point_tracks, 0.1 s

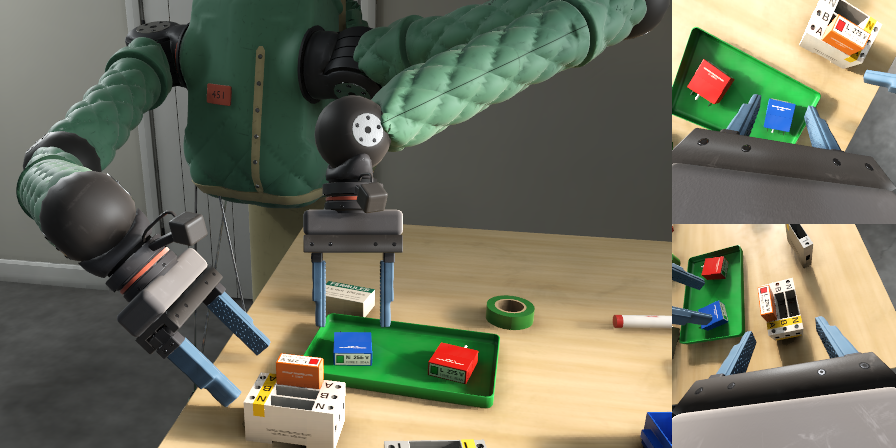R -94 141 702, 69 71 11, -21 35 -91, 84. L 19 105 805, 0 100 -1, -100 0 1, 62. Camera 449, 0 -94 -35
0: (153.9, 279.5, 0.688)
1: (256.7, 338.0, 0.749)
2: (222.0, 393.4, 0.654)
10: (351.9, 210.1, 0.806)
11: (316.0, 314.6, 0.805)
12: (387.8, 314.8, 0.804)

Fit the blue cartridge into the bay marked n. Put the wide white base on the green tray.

0: (164.6, 299.9, 0.694)
1: (265.8, 356.4, 0.755)
2: (232.5, 413.9, 0.660)
10: (352.7, 227.1, 0.807)
11: (316.5, 331.2, 0.807)
12: (388.1, 331.8, 0.806)
